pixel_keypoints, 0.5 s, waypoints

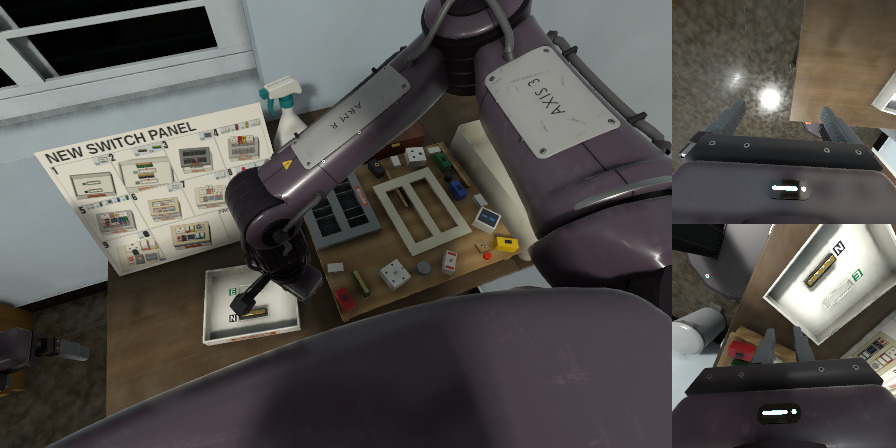R -80 127 603, 0 49 87, -83 -48 27, 26. L -490 238 520, 0 50 87, 94 -30 17, 110. Base. Head -20 60. Camera 697, 0 -50 -87

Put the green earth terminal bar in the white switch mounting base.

R503545521514578532491586503 L140697500249690500164733500 B500500500
